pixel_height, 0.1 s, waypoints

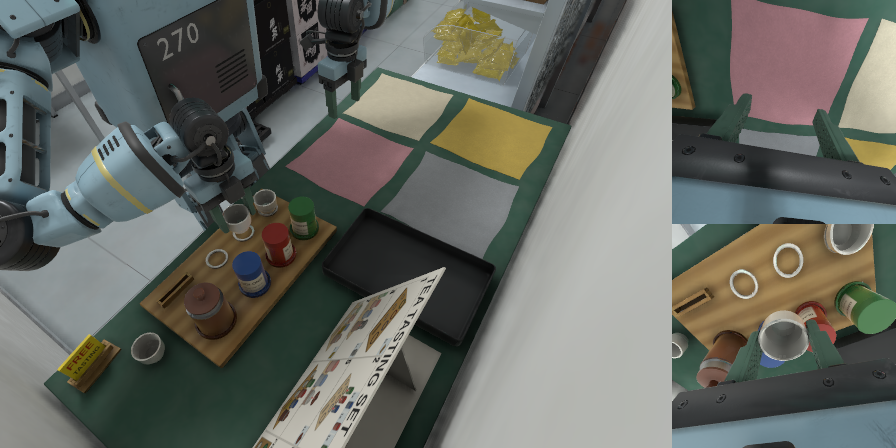R -216 581 484, 5 100 -4, 72 -1 69, 52. L -4 552 796, 1 100 -1, 64 0 77, 74. Base. Camera 729, -3 78 62, 100 4 0

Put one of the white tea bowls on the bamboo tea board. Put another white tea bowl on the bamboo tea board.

R234210144501502500496 L348099180501506500500 B500500500
